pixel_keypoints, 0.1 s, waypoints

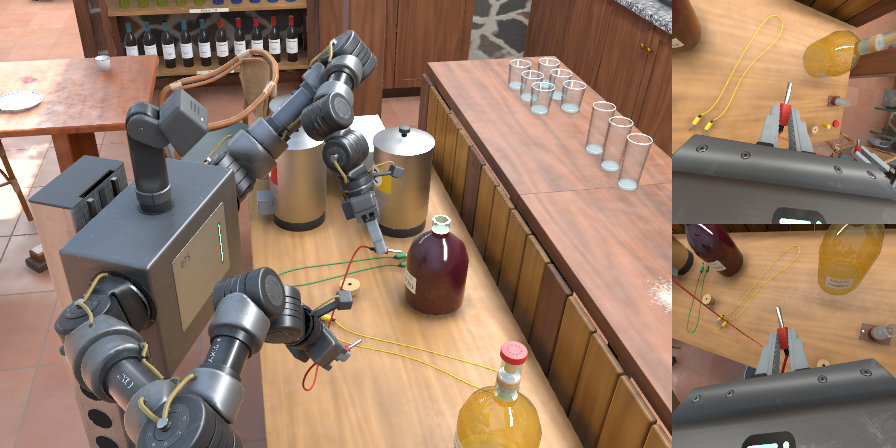R 6 224 1223, 45 41 79, 56 56 -61, 13. L 91 46 1424, 34 91 22, -3 24 -97, 14. Base. Camera 1180, 0 -83 -56

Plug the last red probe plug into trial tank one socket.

R436640453469667454476678460 L517431481537516486537512477 B500500500
